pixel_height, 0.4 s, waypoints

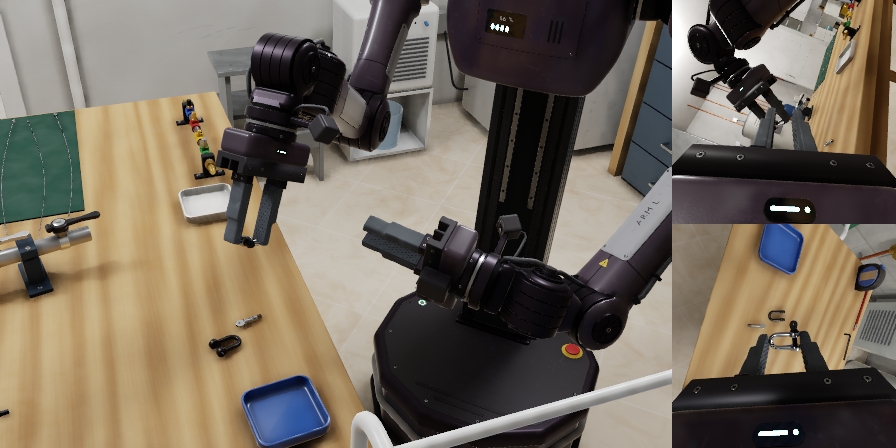R -101 525 717, -22 85 -47, -60 -50 -63, 39. L 54 530 727, -88 -14 45, -1 96 28, 20. Camera 665, 1 58 82, 100 -1 0

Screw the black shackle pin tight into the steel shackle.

R268298120494532475462 L406242128508502496500
